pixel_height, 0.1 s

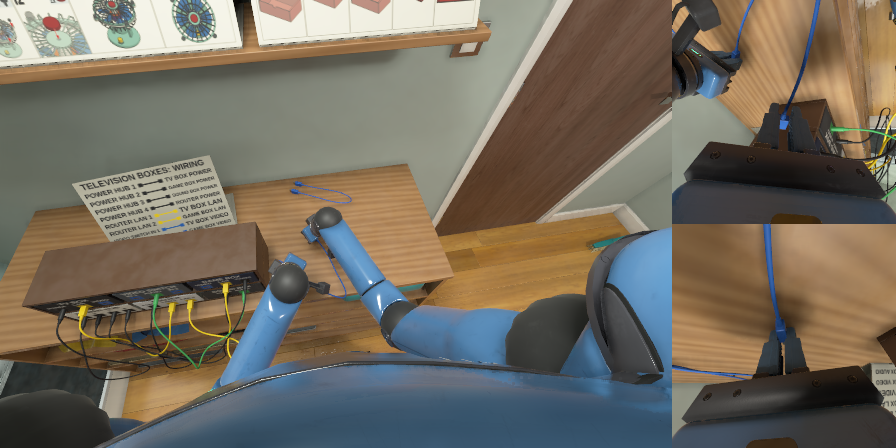R -81 816 464, -27 91 33, -78 0 -63, 10. L -135 706 289, -20 85 49, -50 34 -79, 17. Base. Camera 833, 0 85 53, 100 0 0

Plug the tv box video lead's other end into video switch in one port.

R312232028500502501490 L286267135499504501483 B500500500
